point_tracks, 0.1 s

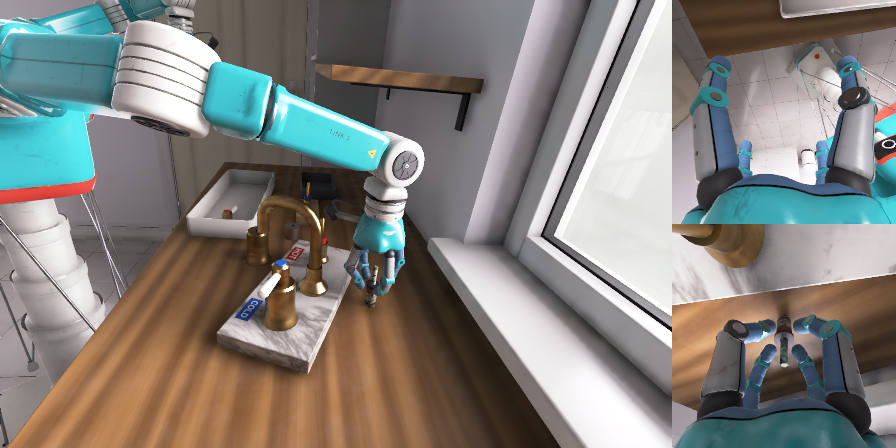R 63 98 559, -8 90 44, 93 -9 35, 30, tips 0 -21 123, 23 0 123, 0 22 123, -22 0 123. L -430 -408 933, -9 90 44, 67 38 -64, 126, tips 0 73 123, 73 0 123, 0 -73 123, -73 0 123. Base. Camera 379, 9 -89 -44
0: (381.6, 216.7, 0.507)
1: (358.3, 281.7, 0.551)
2: (384.4, 277.5, 0.568)
3: (0.000, -0.021, 0.123)
4: (0.023, 0.000, 0.123)
5: (0.000, 0.022, 0.123)
6: (-0.022, 0.000, 0.123)
10: (180.4, 33.2, 0.881)
11: (195.4, 83.9, 0.886)
12: (176.5, 78.9, 0.980)
13: (0.000, 0.073, 0.123)
14: (0.073, 0.000, 0.123)
15: (0.000, -0.073, 0.123)
16: (-0.073, 0.000, 0.123)
base: (0.000, 0.000, 0.000)

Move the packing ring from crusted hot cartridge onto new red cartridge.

0: (381.9, 216.7, 0.508)
1: (361.0, 281.3, 0.553)
2: (382.3, 277.8, 0.567)
3: (0.000, -0.016, 0.123)
4: (0.019, 0.000, 0.123)
5: (0.000, 0.017, 0.123)
6: (-0.017, 0.000, 0.123)
10: (180.3, 33.2, 0.880)
11: (195.3, 83.8, 0.886)
12: (176.4, 78.8, 0.980)
